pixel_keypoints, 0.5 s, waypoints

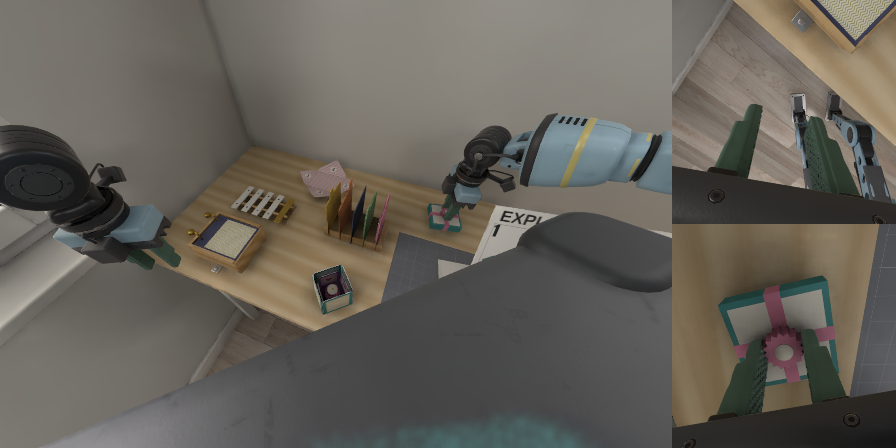R 319 -36 640, -1 61 80, -16 78 -60, 29. L -316 66 403, 1 60 80, 99 -9 6, 36. Base. Head -22 53. Camera 1363, 0 -61 -80

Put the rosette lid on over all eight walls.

R609412301588462332592481333 L270492500 E500499
